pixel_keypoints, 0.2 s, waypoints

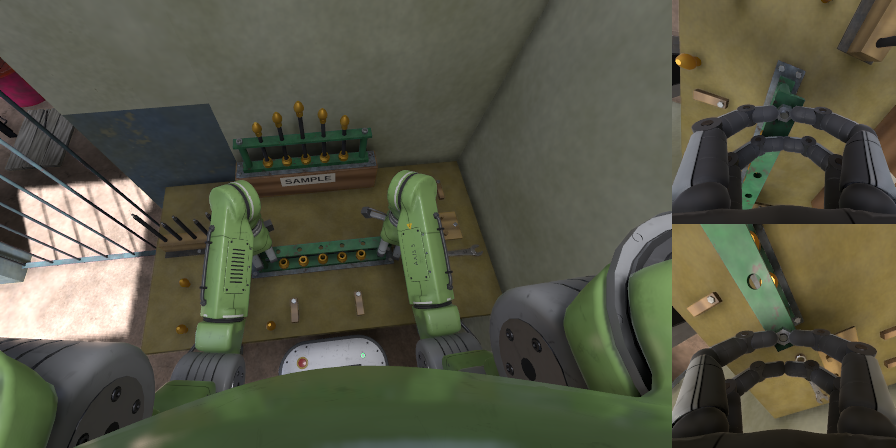R 145 50 817, 0 43 90, 32 -85 41, 11, tips 19 -13 130, 18 13 131, -18 7 128, -18 -6 128. L -190 72 807, 0 43 90, -43 -81 39, 11, tips 19 14 131, 18 -14 131, -18 -5 129, -18 5 129. Base. Camera 878, 0 -43 -90

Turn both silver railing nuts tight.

R562497499552531502554522497t500501500i500497499m500498499r500501500 L417513501427536498428546503t500482487i500529477m500525479r500475480 B500500500
